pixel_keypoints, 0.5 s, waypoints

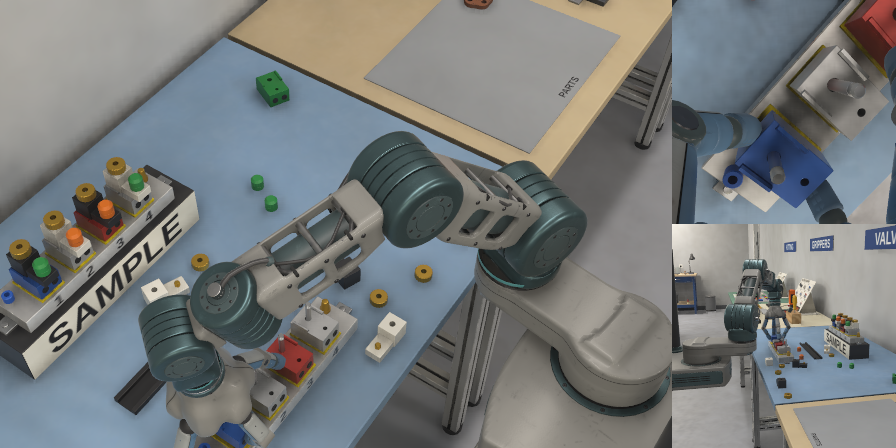R -136 253 1202, 12 51 85, 80 46 -39, 50, tips 0 -35 157, 98 0 156, 0 35 157, -97 0 156. Base. Camera 1149, 0 -64 -77

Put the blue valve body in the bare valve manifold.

R373745505379777502411812507t500503499i501500500m500494498r500500500 B500500501
